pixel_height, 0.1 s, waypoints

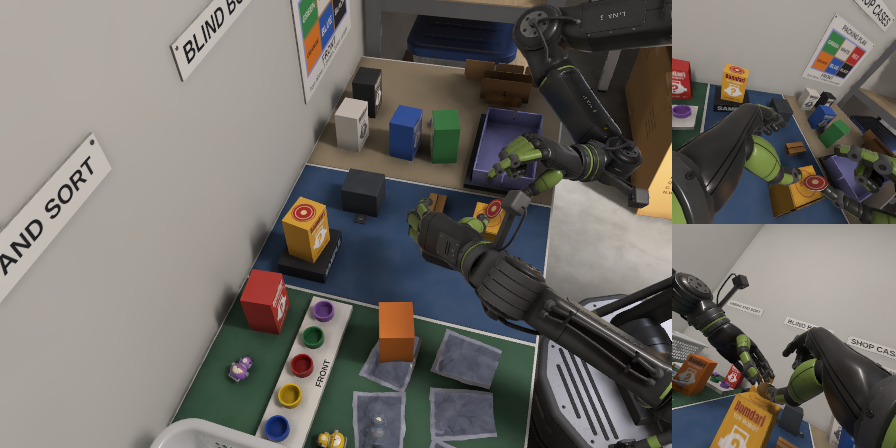R 211 641 613, -88 37 -30, -39 -92 0, 38, tips 15 10 125, 15 82 126, 6 43 74, -10 40 66, -21 39 60. L 138 666 589, 30 50 81, 94 1 -35, 72, tips 14 -3 124, 21 -90 125, 4 -90 126, -13 -91 122, -28 -92 108. Base. Camera 789, -6 75 65, 100 7 0

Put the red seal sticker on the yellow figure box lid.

R494192141500500499501t500500500i500500500m500500499r500500500l500500500 L452215125500499500499t500500500i500500500m500499500r500500500l500500500 B500500500
